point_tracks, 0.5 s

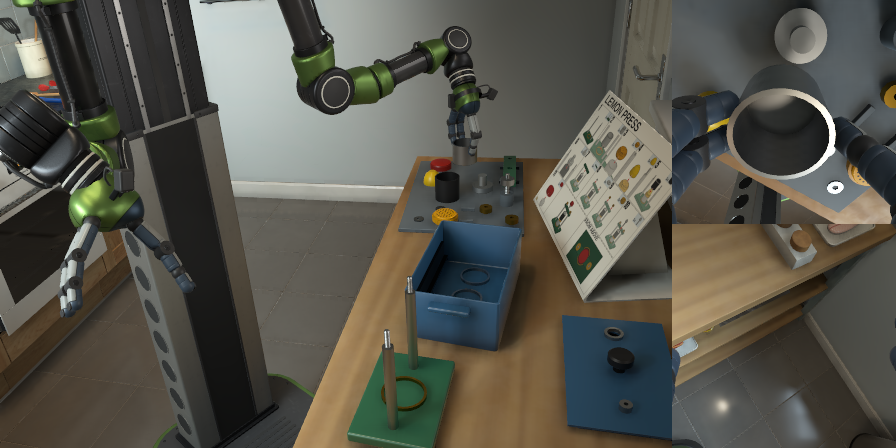R -247 81 749, 35 90 -25, -71 8 -70, 126, tips 0 -75 146, 12 74 147, -12 74 147. L 316 -194 1514, 10 87 47, 27 44 -86, 52, tips 0 34 145, 12 -35 147, -12 -35 147. Base. Camera 707, -9 -88 -47
0: (104.6, 201.1, 0.779)
1: (183.7, 280.6, 0.800)
2: (69.8, 300.0, 0.697)
3: (0.000, -0.075, 0.146)
4: (0.012, 0.074, 0.147)
5: (-0.012, 0.074, 0.147)
10: (464.4, 96.1, 1.457)
11: (471.1, 148.7, 1.483)
12: (457.7, 139.1, 1.545)
13: (0.000, 0.034, 0.145)
14: (0.012, -0.035, 0.147)
15: (-0.012, -0.035, 0.147)
base: (0.000, 0.000, 0.000)

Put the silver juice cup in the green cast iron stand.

0: (104.4, 201.3, 0.779)
1: (183.5, 280.8, 0.800)
2: (69.6, 300.2, 0.697)
10: (457.9, 100.7, 1.330)
11: (460.9, 157.5, 1.361)
12: (455.1, 148.0, 1.412)
13: (0.000, 0.024, 0.144)
14: (0.012, -0.026, 0.145)
15: (-0.012, -0.026, 0.145)
